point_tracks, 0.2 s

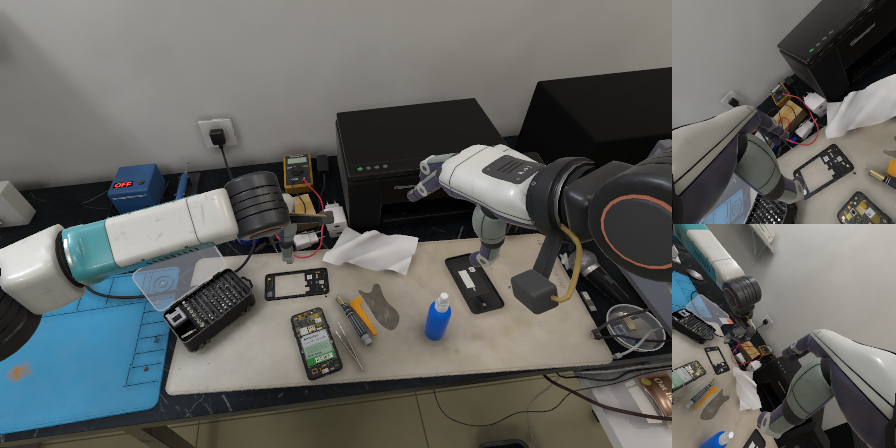R 128 -2 437, -4 41 91, -57 -76 32, 86, tips 15 -3 122, 24 97 121, 6 98 123, -9 32 78, -19 32 71. L -87 31 701, 5 68 73, 10 72 -68, 59, tips 15 -10 122, 23 -84 123, 6 -83 123, -9 -31 78, -19 -32 71. Camera 687, -5 -67 -74
0: (490.5, 162.3, 0.327)
1: (478.9, 257.5, 0.420)
2: (417.4, 187.0, 0.453)
3: (0.015, -0.003, 0.122)
4: (0.024, 0.097, 0.121)
5: (0.006, 0.098, 0.123)
6: (-0.009, 0.032, 0.078)
7: (-0.019, 0.032, 0.071)
10: (277.2, 191.1, 0.613)
11: (288.0, 256.6, 0.674)
12: (287.3, 224.1, 0.728)
13: (0.015, -0.010, 0.122)
14: (0.023, -0.084, 0.123)
15: (0.006, -0.083, 0.123)
16: (-0.009, -0.031, 0.078)
17: (-0.019, -0.032, 0.071)

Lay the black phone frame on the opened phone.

0: (476.9, 165.7, 0.314)
1: (464.2, 253.4, 0.415)
2: (396.6, 184.5, 0.437)
3: (0.015, -0.004, 0.122)
7: (-0.018, 0.032, 0.071)
10: (285.1, 209.9, 0.652)
11: (294.9, 268.8, 0.715)
12: (293.8, 238.8, 0.765)
13: (0.015, -0.017, 0.122)
14: (0.023, -0.082, 0.123)
15: (0.006, -0.081, 0.123)
16: (-0.009, -0.032, 0.077)
17: (-0.018, -0.032, 0.071)
